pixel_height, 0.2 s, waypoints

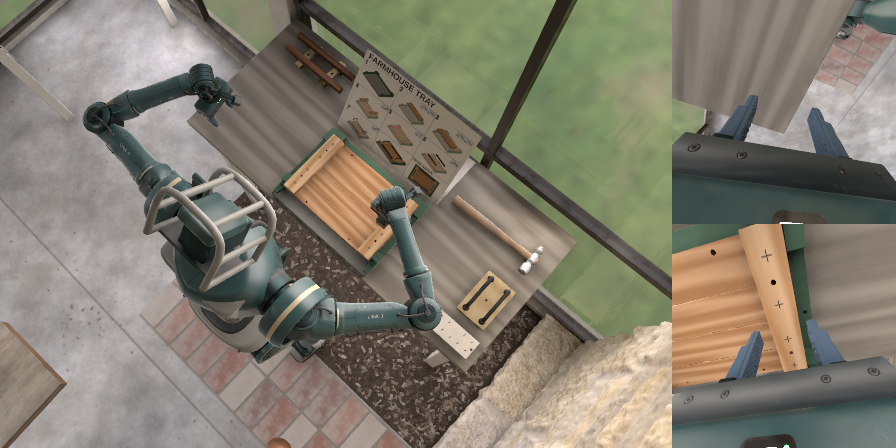R 56 1648 476, 0 100 -1, 73 0 -68, 56. L -442 1573 806, 0 100 0, -56 0 -83, 64. Base. Camera 1744, -6 96 28, 100 6 0

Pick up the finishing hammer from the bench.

R389222096 L221112171 B504495500
